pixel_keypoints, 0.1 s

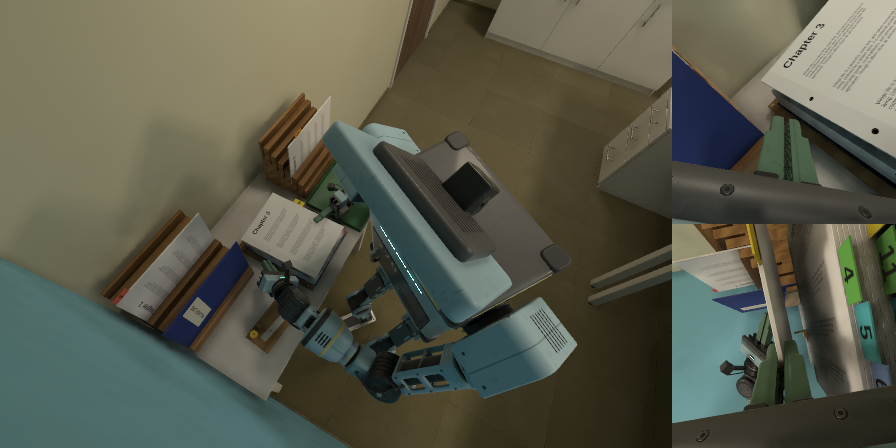R -66 -13 1176, -76 59 -27, -1 40 92, 4. L -224 131 1063, -51 -46 72, 76 14 63, 4. Base. Camera 1126, 6 -48 -87

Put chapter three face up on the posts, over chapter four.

R506465500481492504481494496 L445592500434559503426559497 B500500500
